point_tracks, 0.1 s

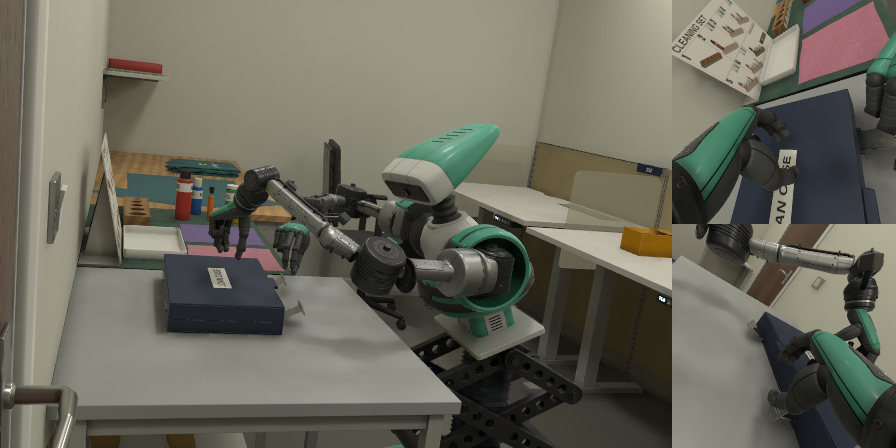R -108 104 1837, -20 94 -29, -15 -32 -94, 45, tips 15 17 124, 24 76 125, 6 77 125, -10 40 66, -21 39 60. L -249 62 1772, -13 97 22, 68 25 -69, 44, tips 15 -17 124, 23 -76 125, 6 -76 125, -10 -40 66, -21 -39 60. Base. Camera 541, 12 -97 -19
0: (301.4, 219.8, 1.872)
1: (293.5, 269.0, 1.867)
2: (288.1, 262.0, 1.807)
3: (0.015, 0.017, 0.124)
4: (0.024, 0.076, 0.125)
5: (0.006, 0.077, 0.125)
6: (-0.010, 0.040, 0.066)
7: (-0.021, 0.039, 0.060)
10: (235.0, 199.7, 1.746)
11: (237.7, 252.9, 1.750)
12: (221.9, 245.5, 1.794)
13: (0.015, -0.017, 0.124)
14: (0.023, -0.076, 0.125)
15: (0.006, -0.076, 0.125)
16: (-0.010, -0.040, 0.066)
17: (-0.021, -0.039, 0.060)
base: (0.000, 0.000, 0.000)

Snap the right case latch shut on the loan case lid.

0: (299.7, 225.3, 1.874)
1: (291.9, 274.5, 1.870)
2: (286.5, 267.7, 1.810)
10: (234.7, 202.7, 1.750)
11: (237.5, 255.7, 1.754)
12: (221.5, 248.3, 1.798)
